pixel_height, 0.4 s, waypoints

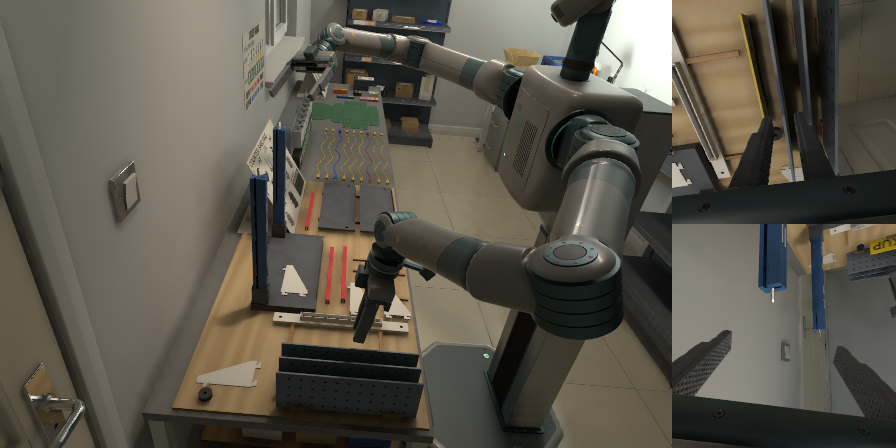R -98 361 1268, -39 47 -79, 86 -13 -50, 126. L 101 692 688, -17 98 -3, -4 -3 -100, 26. Base. Camera 861, 4 53 85, 100 -7 0

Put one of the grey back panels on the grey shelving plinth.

R292092500 L350352100 B500500500
